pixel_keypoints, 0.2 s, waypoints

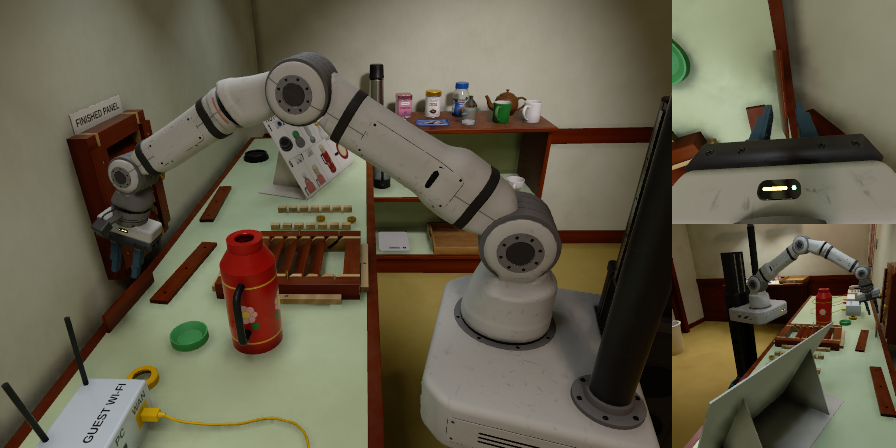R -434 91 955, -28 84 46, -95 -31 -1, 32. Base. Camera 1401, -3 -90 -44

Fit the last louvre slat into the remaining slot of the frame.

R295495502303574503279563502 B500500500
